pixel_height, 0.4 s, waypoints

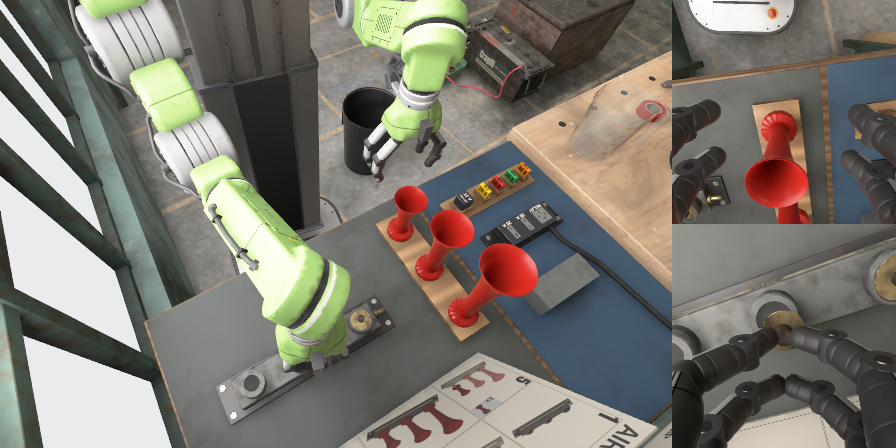R -18 622 127, 1 100 -3, 98 0 22, 6, tips 18 -11 146, 18 12 146, -18 6 143, -18 -6 143. L 134 552 458, 0 100 0, 93 0 36, 85, tips 18 50 147, 18 -50 147, -18 -50 147, -18 50 147. Base. Camera 715, 2 86 50, 100 -3 0

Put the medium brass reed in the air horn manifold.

R311363089499500500494t500510496i500486494m500494497r500506497 L400160163t500501500i500500499m500500499r500500499 B500500500
